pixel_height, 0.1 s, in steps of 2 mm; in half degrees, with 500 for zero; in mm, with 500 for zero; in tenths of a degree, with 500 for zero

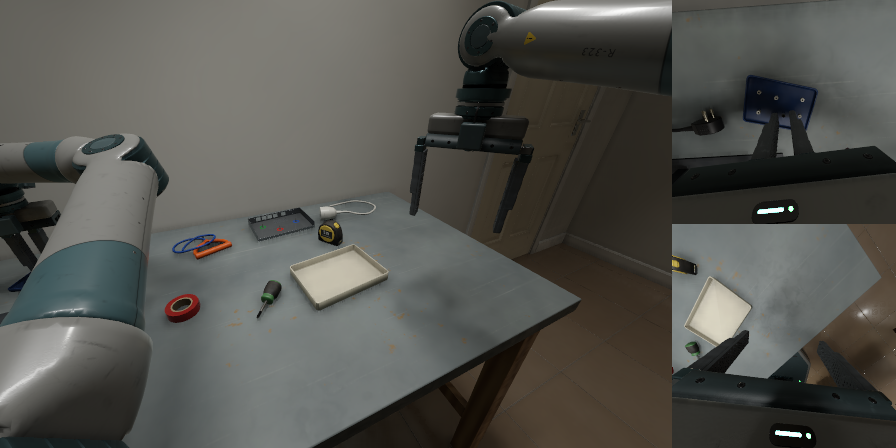R 211 202 414, 0 100 0, 87 0 -49, 128. L -685 388 490, 1 100 0, 87 -1 49, 20. Base. Camera 1199, 0 47 88, 100 0 0

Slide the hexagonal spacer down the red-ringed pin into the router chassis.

R453214499500500500500 L050274401499501500500 B500500500
